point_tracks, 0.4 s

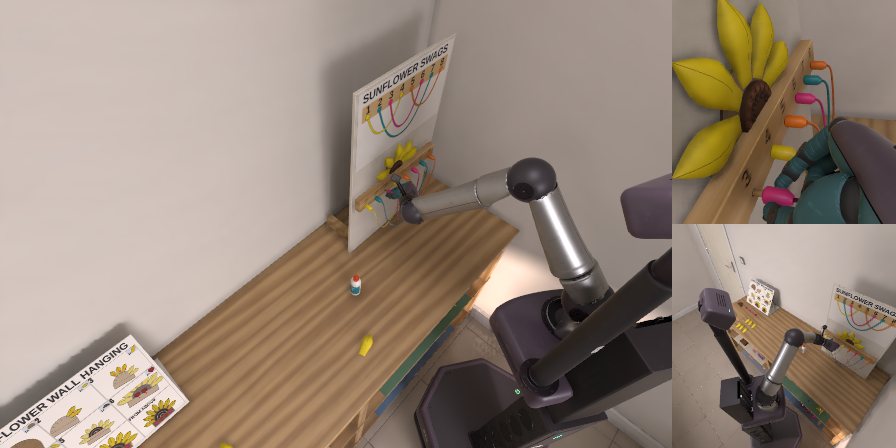R 192 -107 1379, -51 4 86, 70 -57 44, 3, tips 16 35 125, 15 62 125, 7 44 68, -10 41 61, -22 40 55. Base. Camera 2096, -1 -62 -79
0: (414.1, 188.3, 1.276)
1: (388.3, 193.9, 1.374)
2: (392.5, 190.4, 1.384)
3: (0.016, 0.035, 0.125)
4: (0.015, 0.062, 0.125)
5: (0.007, 0.044, 0.068)
6: (-0.010, 0.041, 0.061)
7: (-0.022, 0.040, 0.055)
base: (0.000, 0.000, 0.000)

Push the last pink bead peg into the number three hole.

0: (413.8, 188.3, 1.277)
1: (388.3, 193.6, 1.375)
2: (392.0, 190.6, 1.384)
3: (0.017, 0.040, 0.123)
4: (0.016, 0.057, 0.124)
6: (-0.010, 0.041, 0.060)
7: (-0.021, 0.040, 0.055)
